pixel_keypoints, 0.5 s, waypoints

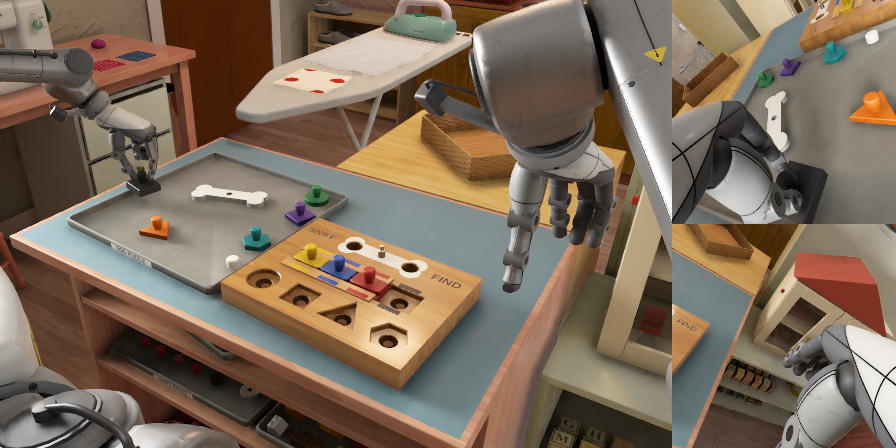R 199 26 595, -1 87 50, 71 -34 61, 104, tips 9 -10 133, 25 112 135, 7 113 135, -11 113 131. L -401 -102 1252, 4 87 50, -100 6 -1, 7, tips 16 -34 134, 17 -66 136, 7 -48 71, -11 -45 63. Camera 611, 1 -87 -50

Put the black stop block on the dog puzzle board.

R724367499666576499730506499 L321316432328406436338405436t500494499i501506499m500500500r500500500
